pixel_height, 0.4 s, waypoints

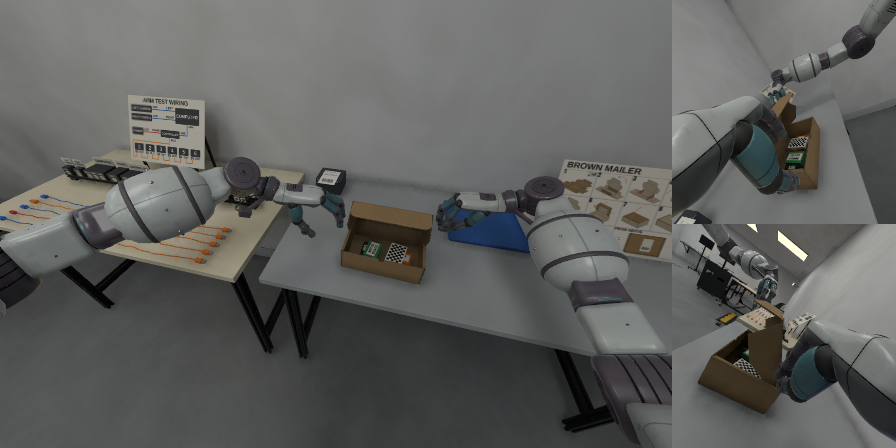R 341 511 569, -46 88 14, -84 -48 26, 0, tips 20 46 152, 30 60 154, 5 63 154. L -32 462 511, 41 91 1, -91 41 -11, 66, tips 22 -14 153, 30 -100 155, 5 -100 155. Base. Camera 655, 0 66 75, 100 0 0

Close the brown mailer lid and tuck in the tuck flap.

R416214139500498498500t501503499i501505500m500501500 L331220224498466504501t500500500i500500500m500500500 B500500500
